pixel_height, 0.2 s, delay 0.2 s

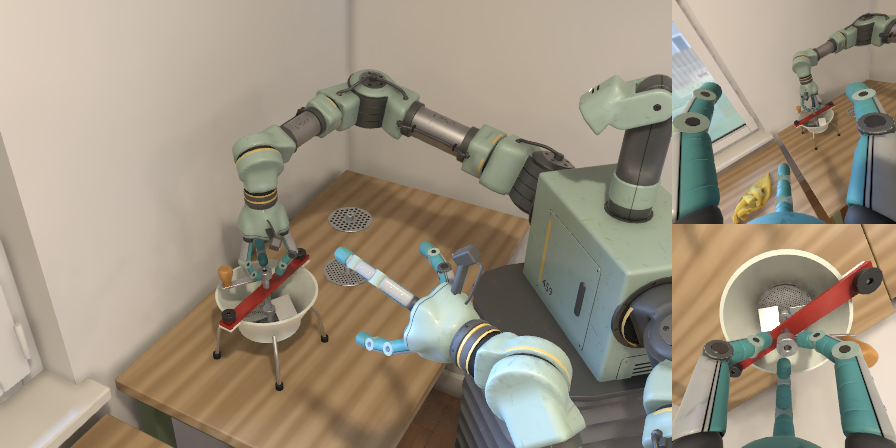R -141 841 1096, 0 100 0, -98 0 18, 32, tips 0 -24 147, 21 13 147, -21 12 147. L 51 574 713, -61 7 79, 77 -17 61, 142, tips 0 82 147, 71 -41 147, -71 -41 147. Base. Camera 1050, -1 56 83, 100 1 0

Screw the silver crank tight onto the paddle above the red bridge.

R265269205500500500476t500505500i494495499m507497499 L380282477 B500500500
